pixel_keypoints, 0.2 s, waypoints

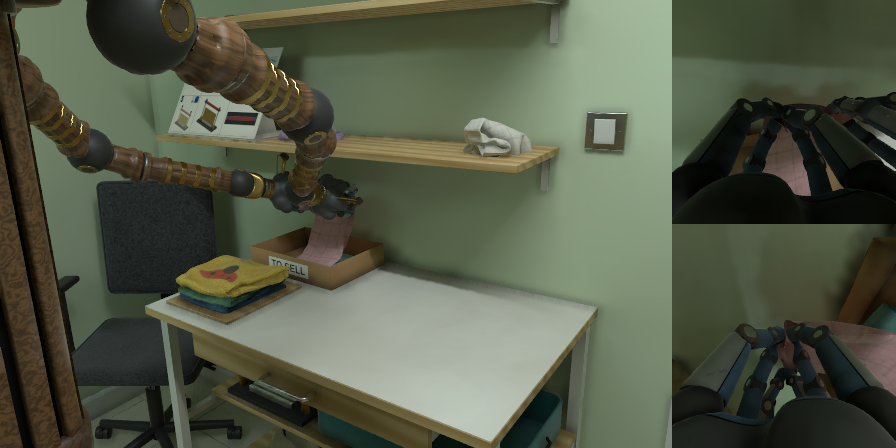R 34 -69 1758, 46 7 89, -73 59 33, 4, tips 0 -11 178, 13 3 179, 3 12 177, -10 -1 177. L -49 -82 1821, 82 12 56, 47 -72 -52, 0, tips 0 4 178, 12 -1 176, -1 -14 178, -13 1 176. Base. Camera 617, -4 -96 -28

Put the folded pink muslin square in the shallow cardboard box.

R492458500512462501508467499t500523484i466497474m497470478r532502476 L451451500485456500482463500t500476483i471501480m501532477r529499480 B500500500
